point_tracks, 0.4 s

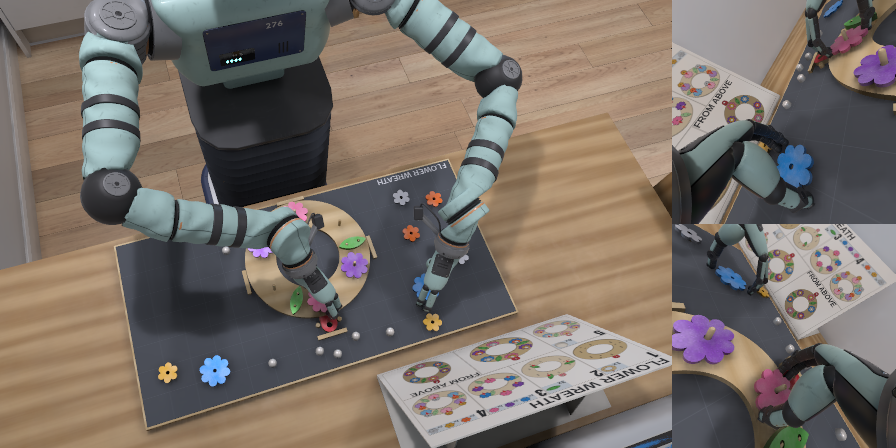R -28 150 1128, -5 41 91, 63 72 -29, 46, tips 13 9 105, 20 68 105, 6 68 105. L 186 130 1158, -5 41 91, 28 -87 41, 63, tips 12 -1 105, 20 -77 105, 5 -77 105. Base. Camera 1128, 5 -41 -91
0: (322.8, 278.8, 1.019)
1: (310.9, 285.8, 1.137)
2: (331.5, 310.7, 1.118)
3: (0.013, 0.009, 0.105)
4: (0.020, 0.068, 0.105)
5: (0.006, 0.068, 0.105)
10: (438.5, 266.5, 1.049)
11: (430.2, 268.1, 1.175)
12: (421.6, 305.2, 1.141)
13: (0.012, -0.001, 0.105)
14: (0.020, -0.077, 0.105)
15: (0.005, -0.077, 0.105)
base: (0.000, 0.000, 0.000)

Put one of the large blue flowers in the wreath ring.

0: (322.8, 279.0, 1.019)
1: (310.5, 285.4, 1.138)
2: (331.9, 311.3, 1.118)
3: (0.013, 0.008, 0.105)
4: (0.020, 0.069, 0.105)
5: (0.006, 0.070, 0.105)
10: (438.5, 266.6, 1.049)
11: (429.7, 270.8, 1.172)
12: (422.3, 302.5, 1.144)
13: (0.013, -0.007, 0.105)
14: (0.020, -0.069, 0.105)
15: (0.005, -0.070, 0.105)
